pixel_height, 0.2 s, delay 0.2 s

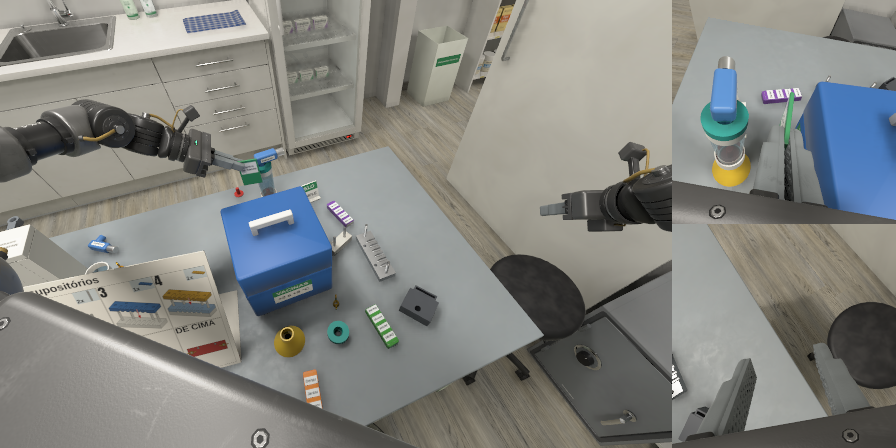R 458 466 399, -2 81 58, 100 0 3, 50. L -243 504 581, 80 56 20, 25 -1 -97, 3. Base. Head 19 52. Camera 770, 0 79 61, 100 0 0

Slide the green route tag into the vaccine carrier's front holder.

R560209304 L218197199500491500497
